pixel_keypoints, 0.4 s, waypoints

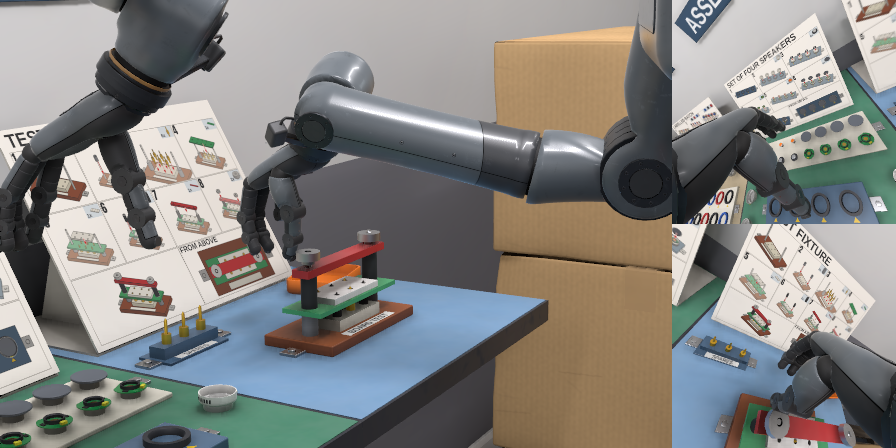R -74 26 1346, 2 98 20, -66 -14 74, 37, tips 15 22 123, 26 76 124, 6 76 124, -13 40 67. L -223 8 984, 3 98 20, 98 2 -22, 96, tips 17 13 122, 29 -106 123, 6 -107 125, -18 -107 121. Camera 419, -3 -98 -20

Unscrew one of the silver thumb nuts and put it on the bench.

R452390476471545475440532478t502496500i500501500m500500500r500501500 L242311499313513499193509499
